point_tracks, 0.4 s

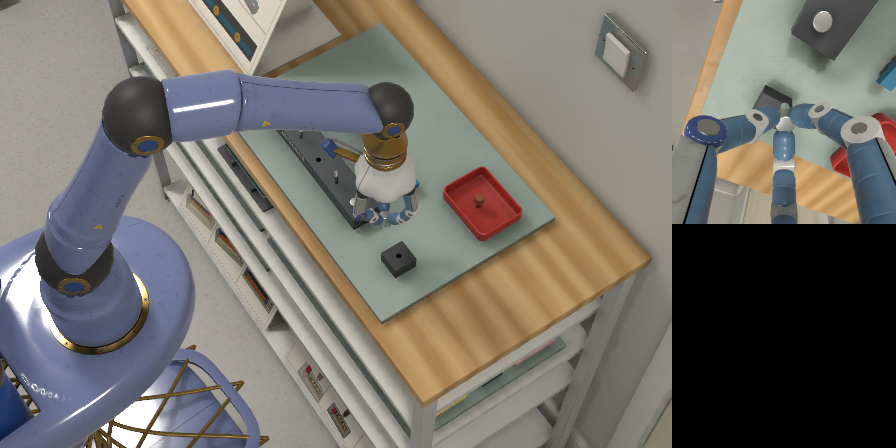R 74 -16 1699, 3 54 84, 84 -47 27, 11, tips 0 -12 146, 12 7 147, -12 7 146. Base. Camera 2412, -3 -52 -85
0: (384.2, 166.5, 1.598)
1: (375.1, 217.1, 1.695)
2: (391.9, 207.6, 1.703)
3: (0.000, -0.012, 0.146)
4: (0.012, 0.007, 0.147)
5: (-0.012, 0.007, 0.146)
base: (0.000, 0.000, 0.000)

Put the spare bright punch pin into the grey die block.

0: (345.9, 121.4, 1.638)
1: (341.7, 171.7, 1.736)
2: (352.4, 165.9, 1.742)
3: (0.000, -0.003, 0.142)
4: (0.001, -0.001, 0.140)
5: (-0.001, 0.001, 0.140)
